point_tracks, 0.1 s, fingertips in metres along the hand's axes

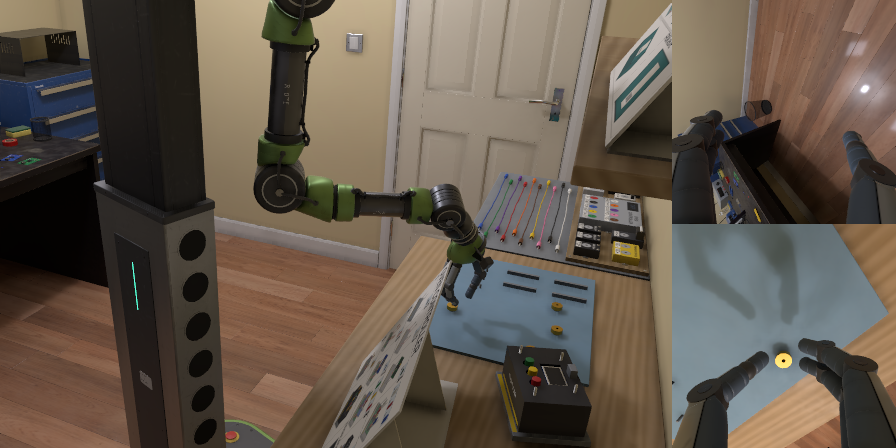R 281 159 1395, -3 92 39, -87 17 -46, 32, tips 0 -25 145, 12 24 147, -12 24 147. L -637 -127 1953, 3 40 92, -14 91 -39, 126, tips 0 75 145, 12 -74 147, -12 -74 147. Base. Camera 1620, 3 -91 -41
0: (465.8, 245.4, 1.348)
1: (468.7, 291.2, 1.407)
2: (450.7, 296.3, 1.383)
3 thumb: (0.000, -0.025, 0.145)
4 index: (0.012, 0.024, 0.147)
5 middle: (-0.012, 0.024, 0.147)
10: (120.0, 164.3, 1.843)
11: (126.8, 203.7, 1.924)
12: (139.1, 162.7, 1.981)
13 thumb: (0.000, 0.075, 0.145)
14 index: (0.012, -0.074, 0.147)
15 middle: (-0.012, -0.074, 0.147)
base: (0.000, 0.000, 0.000)

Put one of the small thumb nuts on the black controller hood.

0: (458.8, 243.8, 1.370)
1: (461.1, 288.1, 1.432)
2: (443.9, 293.6, 1.407)
4 index: (0.012, 0.024, 0.146)
5 middle: (-0.012, 0.024, 0.146)
10: (120.0, 164.3, 1.843)
11: (126.9, 203.6, 1.924)
12: (139.1, 162.7, 1.981)
